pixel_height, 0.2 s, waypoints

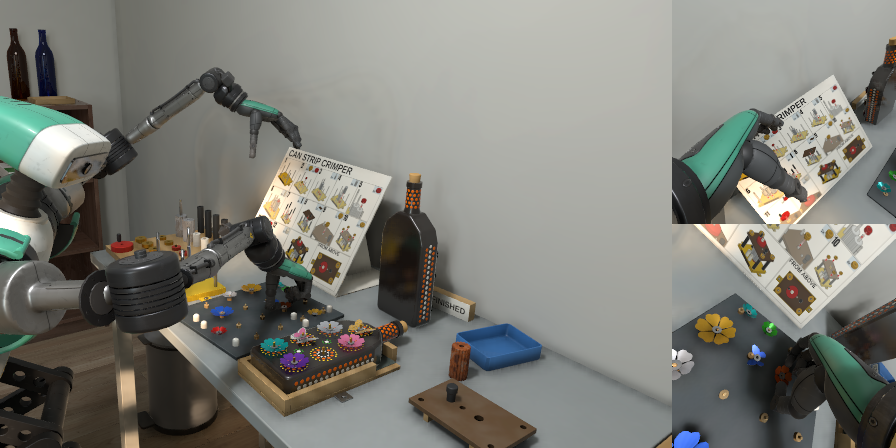R -82 541 1124, 0 100 0, 68 0 73, 14, tips 17 25 106, 18 65 107, 7 44 73, -10 40 65, -21 39 59. L -139 260 1438, 28 93 -23, -92 19 -34, 96, tips 15 12 123, 21 -106 124, 4 -106 125, -13 -107 122, -28 -104 102. Base. Camera 555, 1 30 95, 100 -4 0

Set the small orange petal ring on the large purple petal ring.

R285307014500500500498t500502499i500498500m500500498r500500498l500500498 L274147296 B500500500
